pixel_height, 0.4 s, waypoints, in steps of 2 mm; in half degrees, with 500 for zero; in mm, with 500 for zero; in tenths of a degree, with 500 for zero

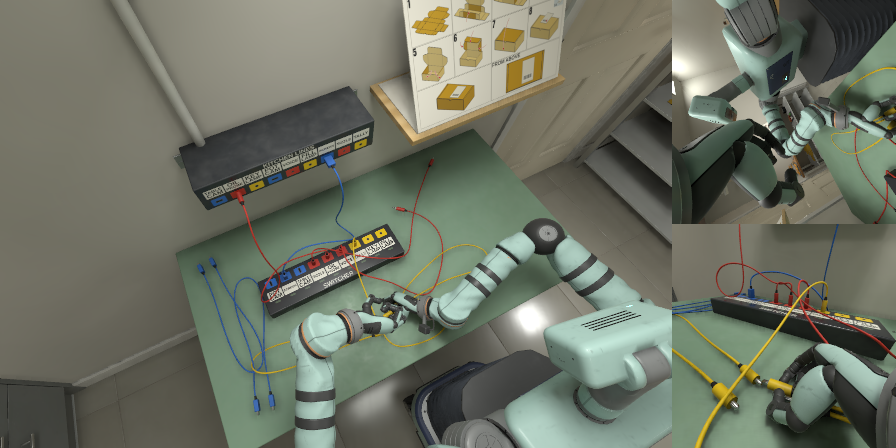R 113 998 226, -55 77 -33, -51 -1 86, 2, tips 15 26 90, 16 45 92, 6 37 56. L 90 732 194, 35 50 79, -91 0 41, 13, tips 14 -21 91, 15 -57 92, 5 -37 63. Base. Camera 1806, -3 88 47, 100 3 0

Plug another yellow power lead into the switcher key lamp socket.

R385313406500500500498t500505497i502492495m500501497 L387300537500500500501t500500500i500500500m500500501 B500500500
